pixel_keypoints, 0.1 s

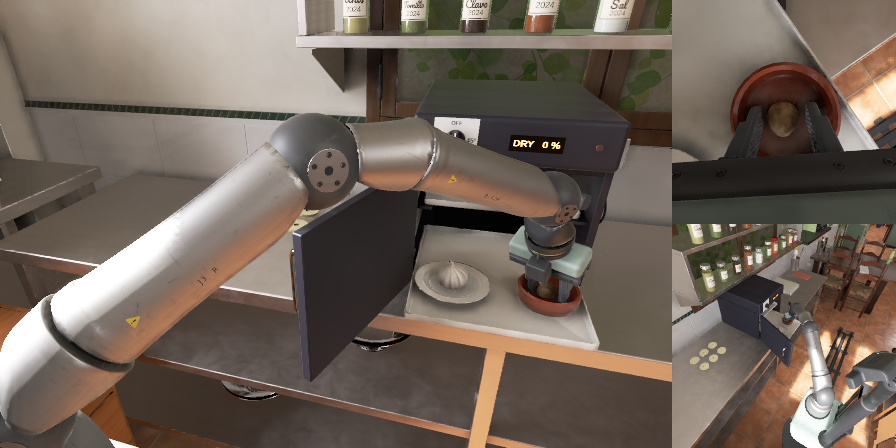R 374 113 745, 33 67 67, 68 32 -65, 43. Base. Camera 570, -2 -89 -46

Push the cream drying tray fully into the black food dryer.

R710530500 B500500500
